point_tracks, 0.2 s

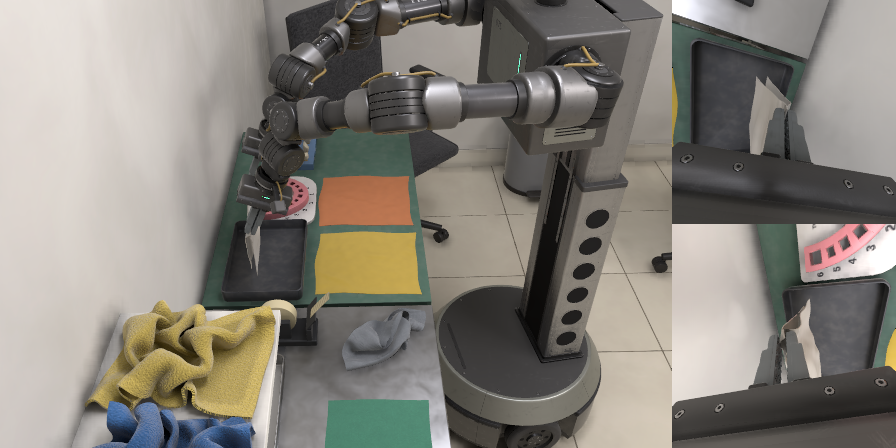R -199 -113 1598, -38 73 56, 92 26 28, 8. L -188 8 1447, -37 74 56, -93 -26 -28, 2. Base. Camera 1096, -5 -78 -63
0: (269.3, 137.1, 1.530)
1: (248.1, 175.2, 1.594)
2: (259.1, 178.4, 1.602)
10: (267.3, 184.9, 1.379)
11: (245.4, 225.4, 1.444)
12: (255.1, 227.9, 1.450)
base: (0.000, 0.000, 0.000)

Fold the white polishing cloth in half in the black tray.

0: (265.2, 140.4, 1.526)
1: (243.9, 177.5, 1.592)
2: (251.8, 180.2, 1.597)
10: (260.0, 188.6, 1.376)
11: (237.0, 227.7, 1.441)
12: (245.6, 230.4, 1.447)
